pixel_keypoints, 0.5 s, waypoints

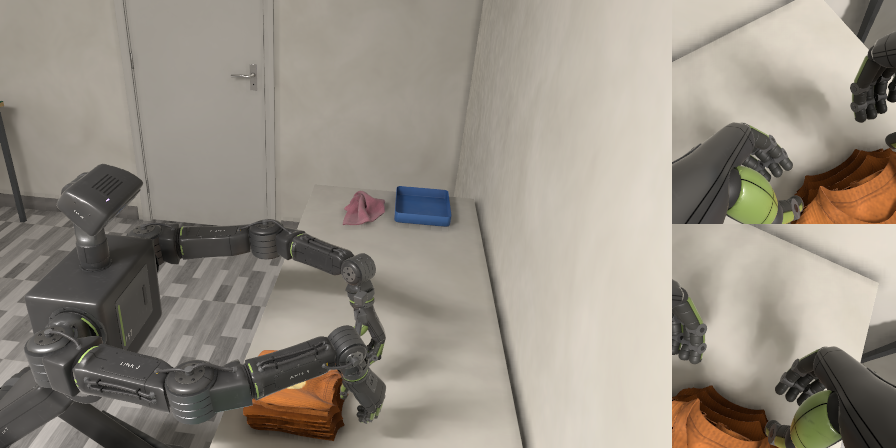R 40 389 1269, -39 58 71, 88 45 12, 29, tips 15 25 124, 21 69 125, 4 69 125, -12 70 122, -28 72 109. L 46 325 1383, -50 84 21, -87 -49 -11, 29, tips 15 -25 124, 21 -69 125, 4 -69 125, -13 -69 122, -28 -71 110. Base. Camera 1827, 4 -88 -47

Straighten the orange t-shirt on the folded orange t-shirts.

R534697462507732467531743464t500500500i500500500m500499500r500500500l500499500 L537600492511662492530672488t500500500i500500500m500501500r500500500l500500500
